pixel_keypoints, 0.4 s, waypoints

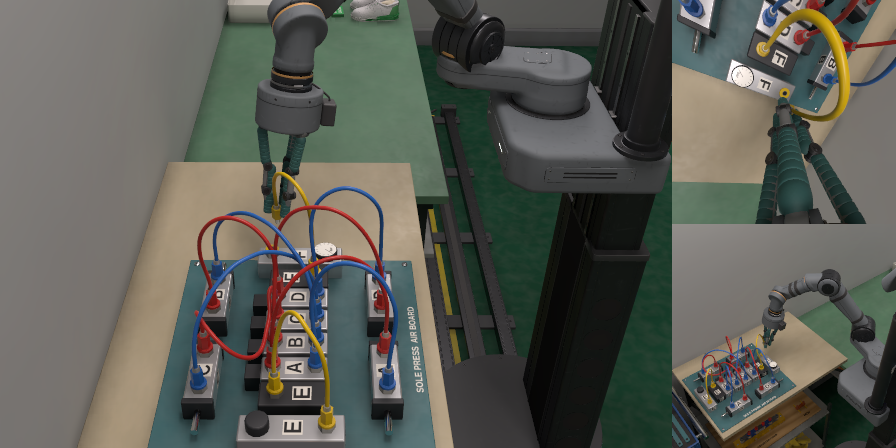R -92 -30 1274, -12 89 43, -36 37 -86, 17. Base. Camera 853, 1 -81 -59

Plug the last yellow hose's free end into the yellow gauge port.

R450392524441498501435501513 B500500500
